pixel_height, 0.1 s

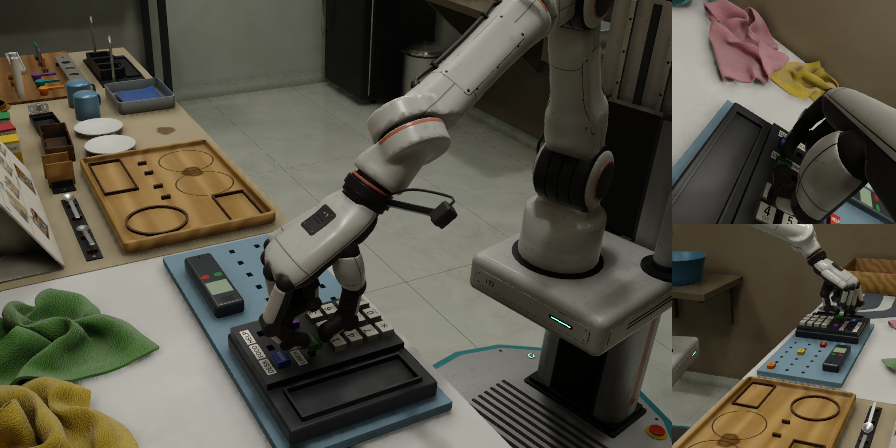R -17 585 775, 0 100 -1, -91 0 -42, 3, tips 24 49 155, 26 82 157, 9 64 89, -14 60 79, -31 60 72. Camera 655, 1 47 88, 100 -2 0

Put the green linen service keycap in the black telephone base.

R311342069500501500497t501505497i501494497m500500500r500500500l501500500
